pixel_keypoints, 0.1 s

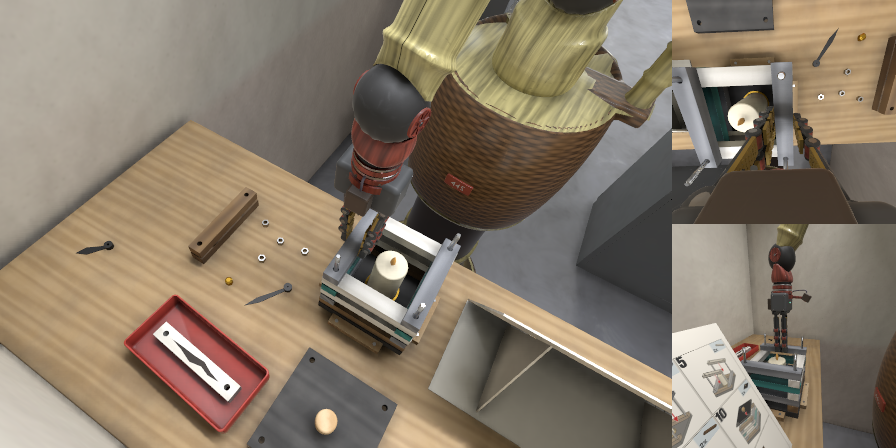R 36 21 650, -8 54 84, -85 -47 22, 27. Base. Camera 695, 8 -55 -83

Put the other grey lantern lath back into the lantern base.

R532452501537532498505504503 B500500500
